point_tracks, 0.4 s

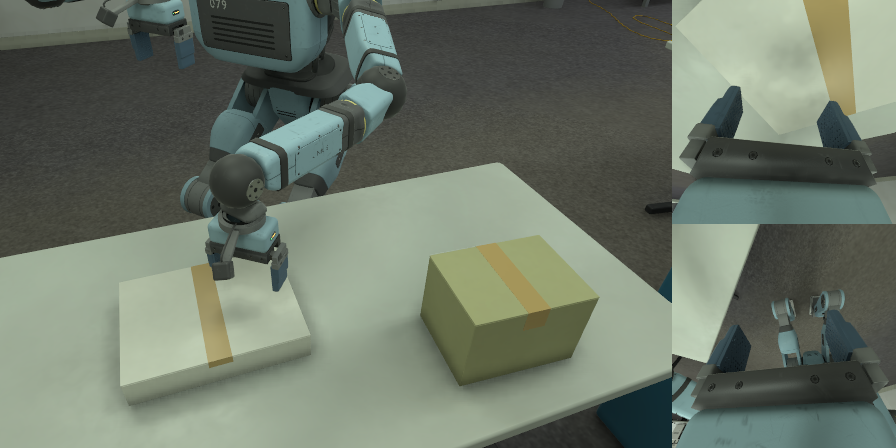R -336 -330 969, -1 79 61, -90 -27 34, 94. L -140 77 801, -1 79 61, -95 -19 24, 94. Camera 655, 1 -79 -61
0: (150.3, -11.2, 0.896)
1: (187.0, 59.5, 0.950)
2: (141.3, 50.6, 0.988)
10: (240.3, 210.8, 0.727)
11: (217.1, 263.1, 0.814)
12: (281.2, 278.1, 0.787)

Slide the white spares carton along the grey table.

0: (150.2, -11.2, 0.896)
1: (187.0, 59.5, 0.950)
2: (141.3, 50.7, 0.988)
10: (205.5, 221.6, 0.745)
11: (187.4, 270.9, 0.833)
12: (247.2, 288.2, 0.801)
